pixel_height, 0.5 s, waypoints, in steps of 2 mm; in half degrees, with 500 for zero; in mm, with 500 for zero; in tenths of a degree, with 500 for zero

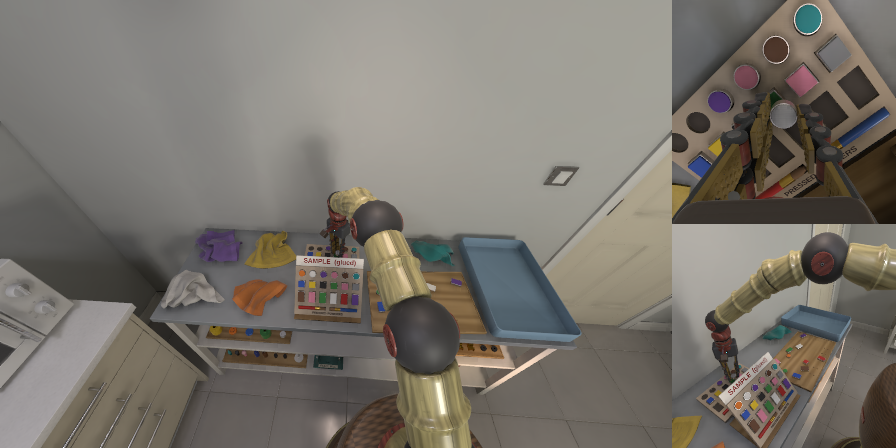R 13 875 735, 1 100 -1, 74 -1 -68, 24. Base. Camera 1742, 0 69 72, 100 0 0

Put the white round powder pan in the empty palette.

R319242429501498501495 B500500500
